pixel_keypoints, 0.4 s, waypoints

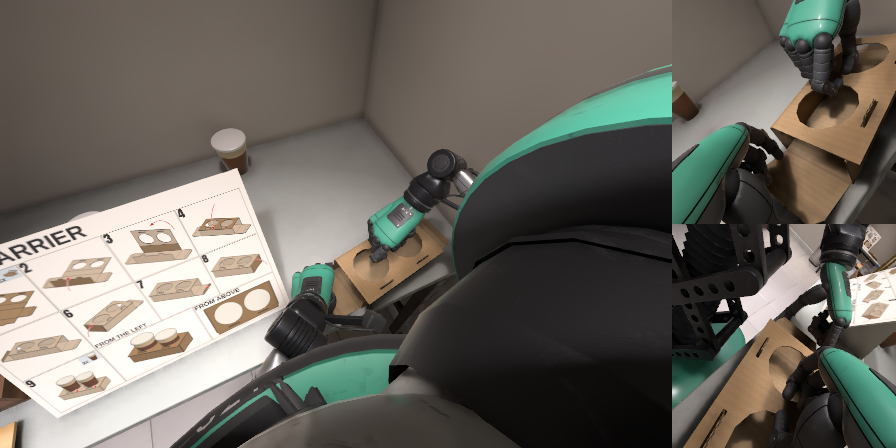R 110 65 615, -4 55 83, -82 46 -35, 4, tips 18 32 106, 18 59 108, 7 44 69, -10 41 61, -22 40 55. L -11 145 583, 15 47 87, 4 88 -48, 47, tips 14 -4 123, 15 -89 124, 6 -43 75, -10 -40 66, -21 -39 59. Base. Head -36 54. Camera 593, 3 -56 -83

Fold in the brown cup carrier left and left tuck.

R562500505551542502546547506t500502499i501496498m500500500r500500499l500500500 L486551512499618483495577495t501500500i501500500m500500500r500500500l500500501 B500500500
